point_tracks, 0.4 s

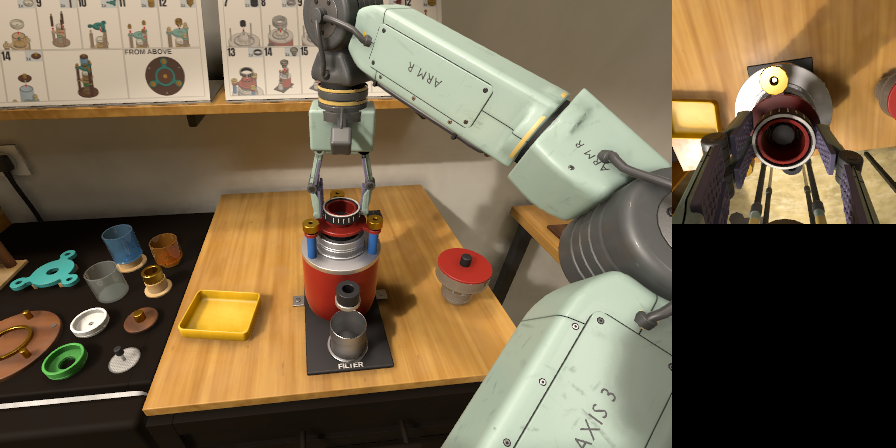R 9 -34 506, 0 82 57, 100 3 -4, 58. Base. Head -1 35. Camera 475, 0 -82 -57
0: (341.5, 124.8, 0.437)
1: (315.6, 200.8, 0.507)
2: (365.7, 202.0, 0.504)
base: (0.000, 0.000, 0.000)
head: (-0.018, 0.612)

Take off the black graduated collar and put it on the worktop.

0: (341.7, 107.7, 0.424)
1: (316.8, 188.2, 0.494)
2: (364.6, 189.3, 0.491)
head: (-0.020, 0.611)
